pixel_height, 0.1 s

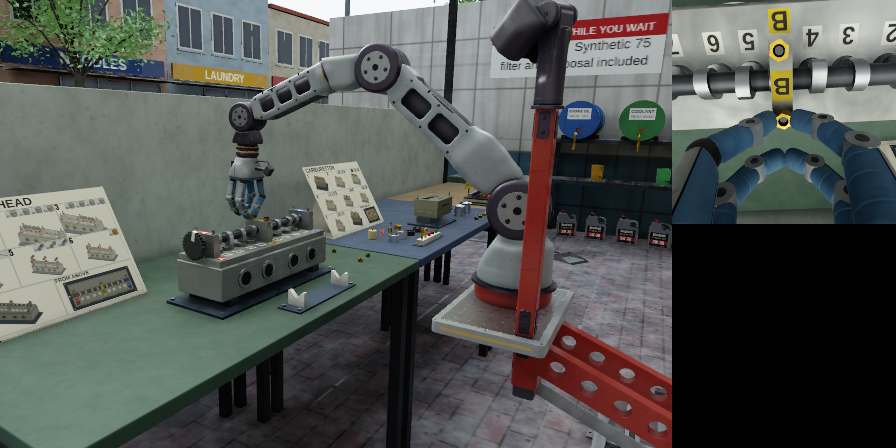R -240 243 1328, -5 100 4, -56 0 -83, 8, tips 18 -12 147, 18 12 147, -18 7 144, -18 -6 144. Base. Camera 441, 0 20 98, 100 -2 0

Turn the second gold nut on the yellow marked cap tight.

R248211198501562500492t501508496i500489496m500496498r500504498 B500500500
